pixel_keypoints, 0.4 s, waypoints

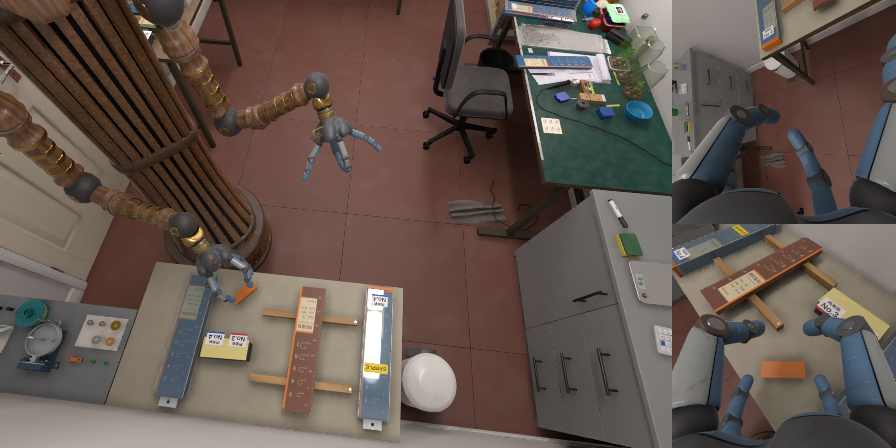R -340 223 1160, 53 78 32, -82 38 42, 120, tips 0 -50 179, 50 0 179, 0 90 179, -90 0 179. L 31 -205 1186, 32 84 43, -91 40 -11, 195, tips 0 147 156, 22 0 179, 0 -139 162, -22 0 179. Base. Camera 1262, 0 -43 -90

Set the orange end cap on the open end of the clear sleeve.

R388567535425594533395612535t500500500i500500500m500500500r501500500 L497365500t500500500i500500500m500500500r500500500 B500500500
